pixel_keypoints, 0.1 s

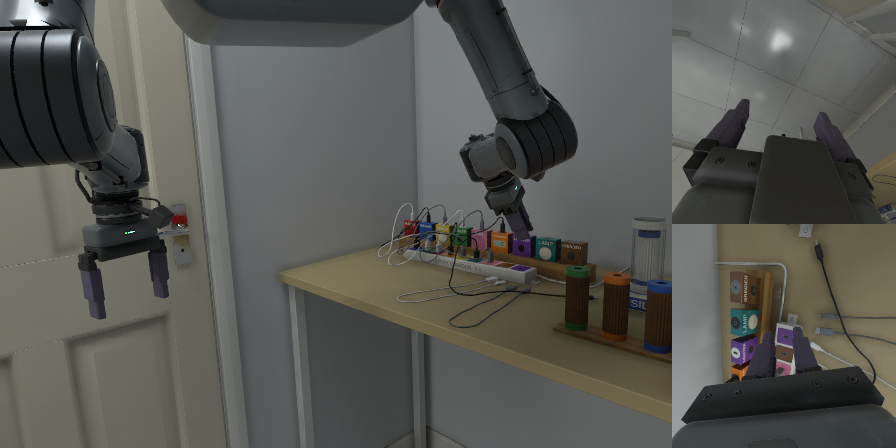R 436 16 1128, 48 84 24, -49 49 -72, 27. L -317 116 750, 6 98 18, 60 -18 78, 94. Base. Camera 375, -6 -98 -18

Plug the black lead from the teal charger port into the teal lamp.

R668457485700513470698526466 L285497500328595501259628501 B500500500
